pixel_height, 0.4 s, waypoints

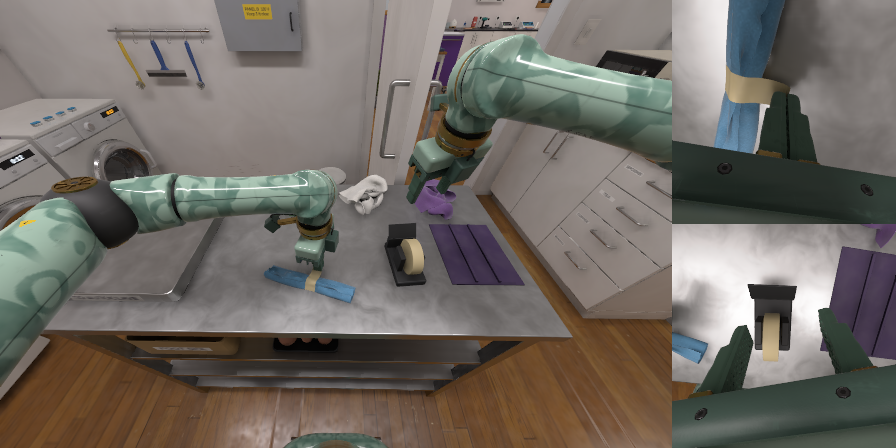R 182 270 360, -1 97 25, 94 -8 34, 60. L -41 442 306, 0 100 -1, 27 1 96, 0. Base. Head 0 45. Camera 477, 0 71 71, 100 0 0

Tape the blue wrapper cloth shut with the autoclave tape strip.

R427191207 L318270011500500500505 B500500500 E500500
